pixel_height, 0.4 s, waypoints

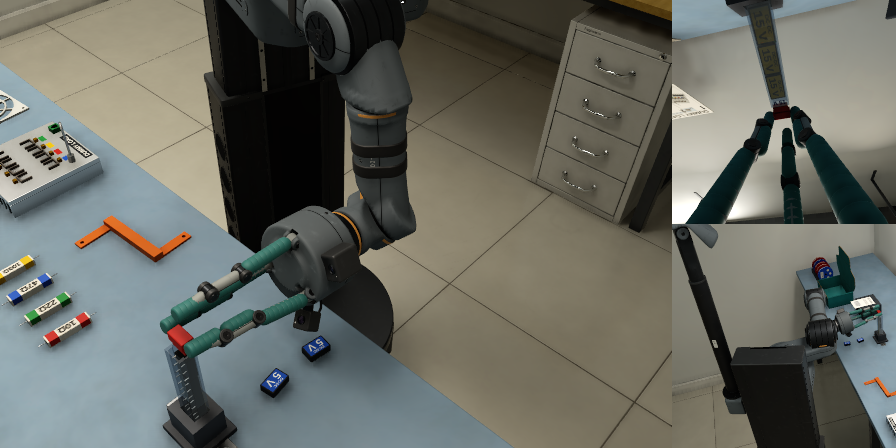R -147 526 421, -69 -14 -71, 56 53 -64, 29. Base. Camera 705, 0 68 73, 100 0 0

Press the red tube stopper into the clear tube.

R184325179500500500472
